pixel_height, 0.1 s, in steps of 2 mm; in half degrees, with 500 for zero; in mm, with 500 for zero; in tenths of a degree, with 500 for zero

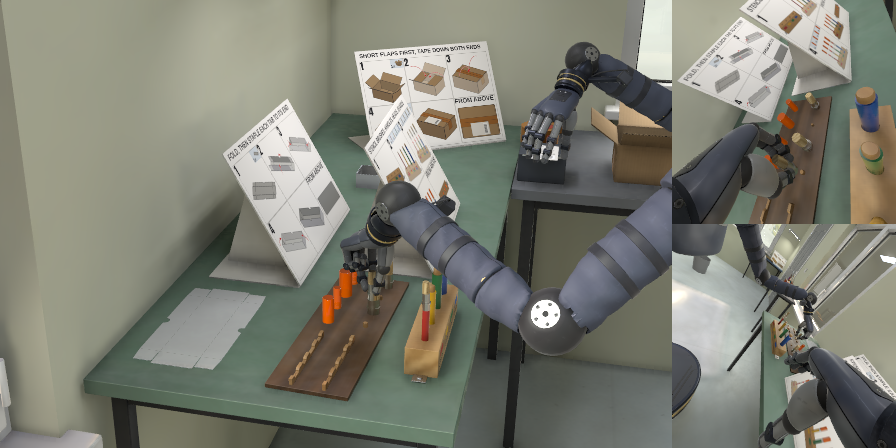R 443 595 1801, -12 98 -16, -58 -21 -79, 96, tips 15 -12 123, 21 106 124, 4 106 125, -13 107 122, -28 104 102. L 66 726 1468, -1 100 0, 43 1 -91, 6, tips 16 -38 123, 24 -59 125, 6 -58 124, -10 -41 56, -22 -42 51. Base. Camera 1618, 0 38 92, 100 0 0

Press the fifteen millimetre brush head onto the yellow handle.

R553154512 L393272463500500499494t503482493i498509496m500508497r500500499l500500500 B500500500
